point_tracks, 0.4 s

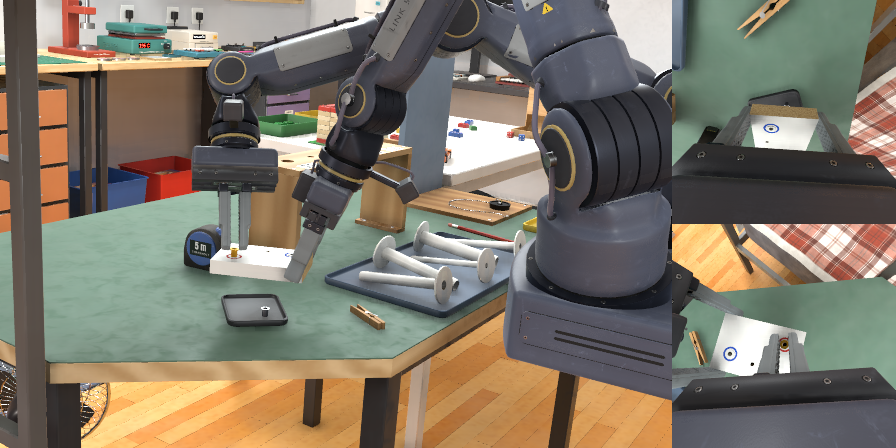R -131 20 1087, 4 96 -29, -98 -2 -19, 11. L -45 49 1098, -40 87 29, -15 25 -96, 80. Camera 422, 7 -96 -26
0: (233.6, 152.1, 1.122)
1: (245.7, 238.8, 1.090)
2: (221.7, 238.4, 1.084)
10: (336.9, 178.8, 1.063)
11: (292.9, 272.0, 1.050)
12: (307.2, 249.6, 1.145)

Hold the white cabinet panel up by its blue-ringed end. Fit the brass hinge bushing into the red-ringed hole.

0: (233.3, 155.5, 1.123)
1: (241.2, 242.1, 1.090)
2: (225.7, 241.9, 1.086)
10: (337.6, 178.3, 1.062)
11: (293.8, 270.0, 1.054)
12: (306.6, 249.9, 1.140)
